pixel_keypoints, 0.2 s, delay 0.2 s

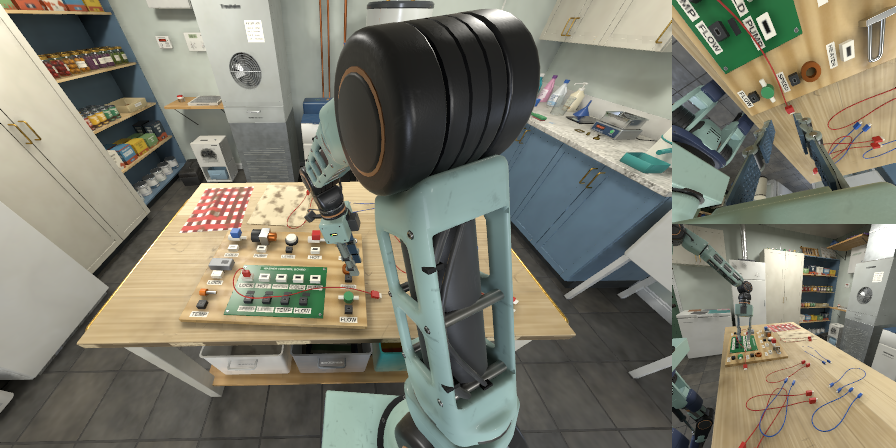R 53 112 640, 31 77 55, 21 -63 75, 36. Base. Camera 678, 0 -74 -68

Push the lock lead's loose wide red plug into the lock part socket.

R512541584532590561534567555 B500500500
